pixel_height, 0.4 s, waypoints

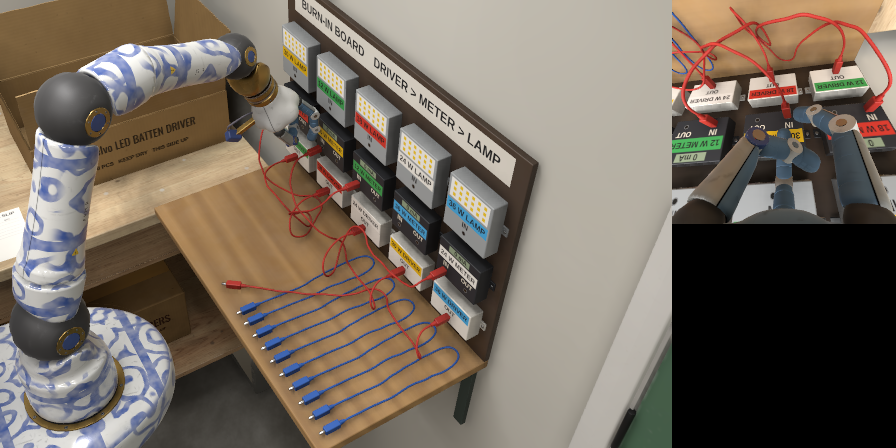R -50 865 1149, 42 87 26, 2 -29 96, 30, tips 0 28 102, 18 11 146, -17 10 146. Base. Camera 1053, 1 68 73, 100 -2 0

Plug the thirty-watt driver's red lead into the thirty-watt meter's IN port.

R300141189454403468499t500500500i499499500m500500501 B500500500
